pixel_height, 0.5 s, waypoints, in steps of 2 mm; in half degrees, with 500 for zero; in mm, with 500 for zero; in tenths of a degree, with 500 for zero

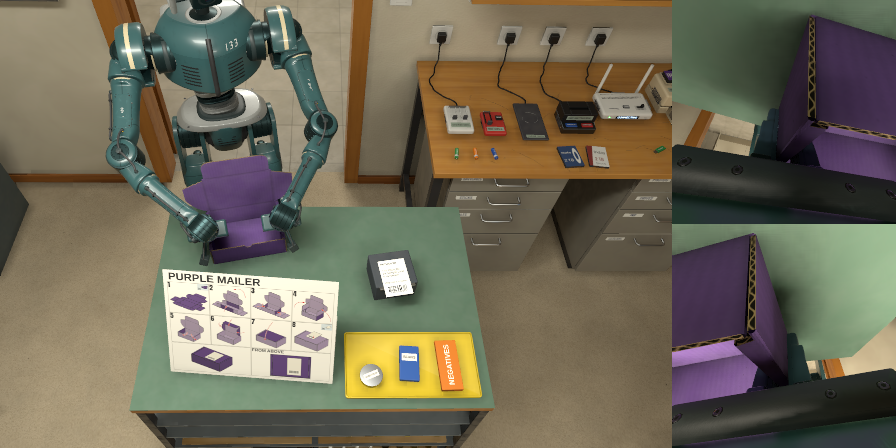R -345 1359 947, -11 85 52, -97 1 -22, 9. L -142 1360 989, -13 84 52, -97 -1 -23, 14. Base. Camera 2269, 2 81 59, 100 -2 0

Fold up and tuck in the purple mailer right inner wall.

R210233454501500499517 L278223452503500501514 B500500500
